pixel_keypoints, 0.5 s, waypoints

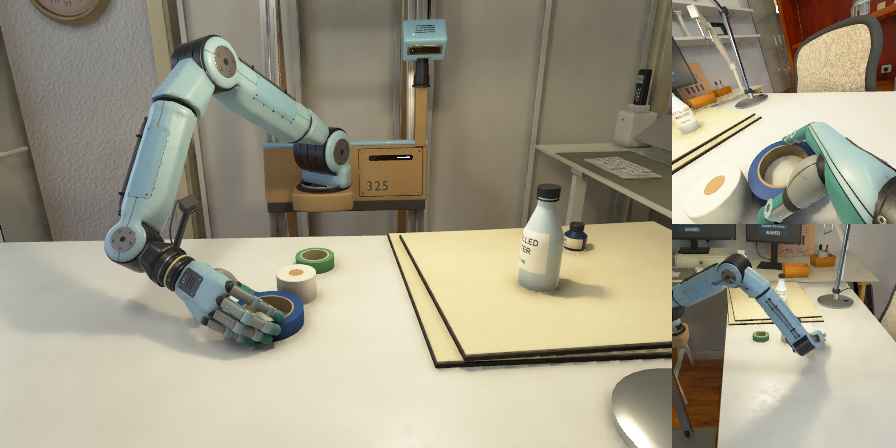R -110 132 755, 81 45 38, 36 13 -92, 96, tips 15 -11 123, 20 98 127, 4 112 123, -13 109 120, -28 102 104. Camera 401, -3 -94 -34

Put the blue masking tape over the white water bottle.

R350525460416565460430590466t499507502i500505498m500492501r501497501l499501499
